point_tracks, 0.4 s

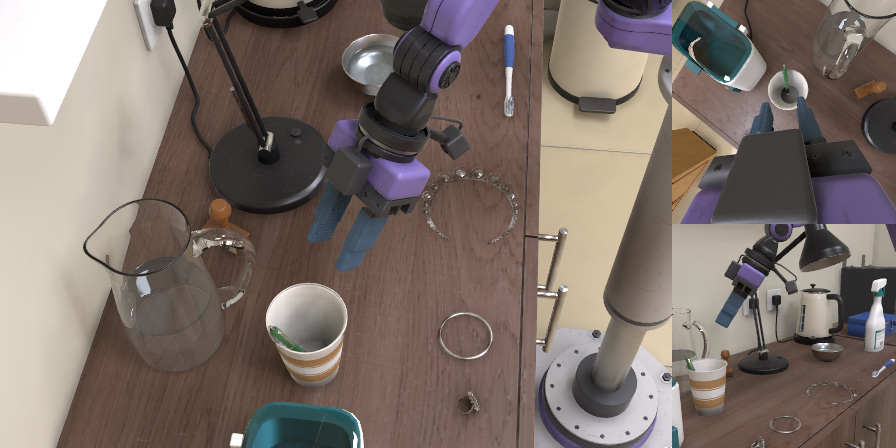R 0 21 932, -38 78 50, -62 -61 49, 36. Camera 980, -5 -59 -80
0: (382.7, 146.4, 0.873)
1: (352.3, 260.4, 0.919)
2: (318.5, 226.4, 0.946)

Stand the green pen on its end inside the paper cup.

0: (388.0, 137.8, 0.868)
1: (357.2, 252.7, 0.914)
2: (323.2, 218.7, 0.942)
